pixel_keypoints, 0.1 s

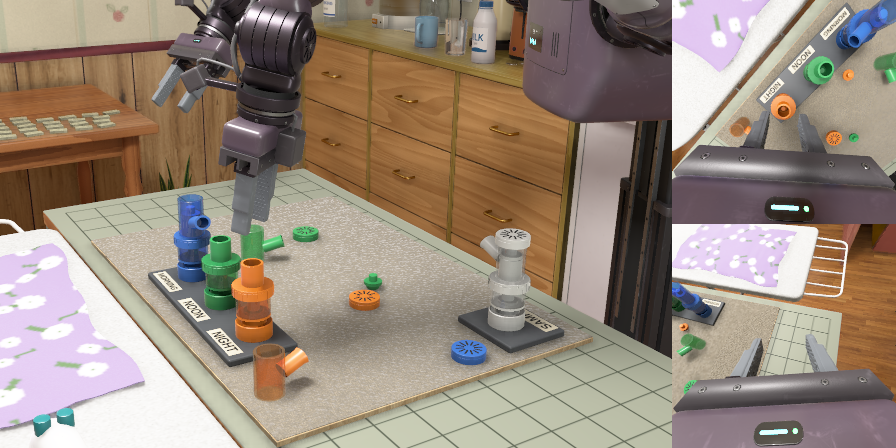R -270 -204 1450, -47 84 -26, -76 -23 61, 58. L -98 -9 1005, -17 90 40, 35 -32 88, 38. Base. Camera 1371, 1 -94 -35

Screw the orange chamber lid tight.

R374230500352321500322310500 L428336500426473500403496500 B500500500
